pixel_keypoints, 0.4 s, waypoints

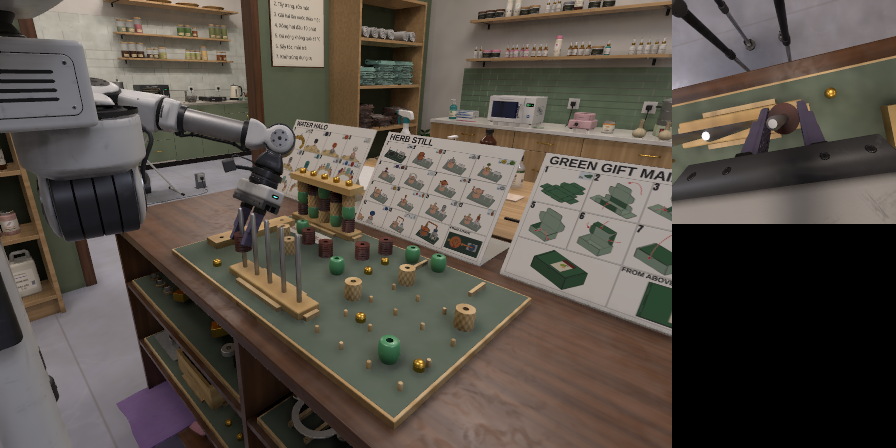R -202 29 831, -37 93 -1, -69 -26 67, 34. Base. Camera 431, 1 -93 -36

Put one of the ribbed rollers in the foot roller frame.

R427468516415552512399536522 B500500500
